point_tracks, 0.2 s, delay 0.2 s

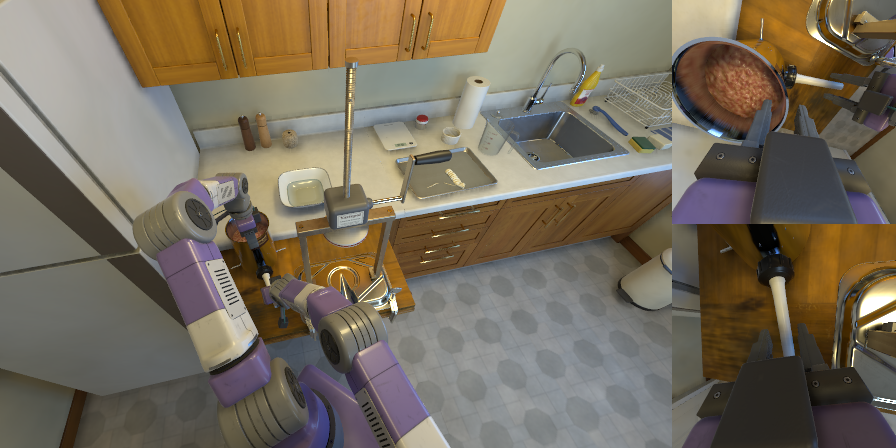R -205 223 972, -35 22 91, 89 -22 39, 39. L -267 49 939, 2 67 74, 43 66 -61, 35. Camera 966, 0 -62 -78
0: (279.1, 290.6, 0.862)
1: (263.7, 293.7, 0.960)
2: (281.2, 288.2, 0.983)
10: (240.9, 212.2, 0.850)
11: (253.0, 244.7, 0.922)
12: (248.5, 232.6, 0.956)

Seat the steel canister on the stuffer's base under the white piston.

0: (276.7, 290.1, 0.894)
1: (262.4, 293.2, 0.992)
2: (278.5, 288.1, 1.015)
10: (244.7, 222.0, 0.882)
11: (255.7, 251.5, 0.958)
12: (252.2, 241.8, 0.985)
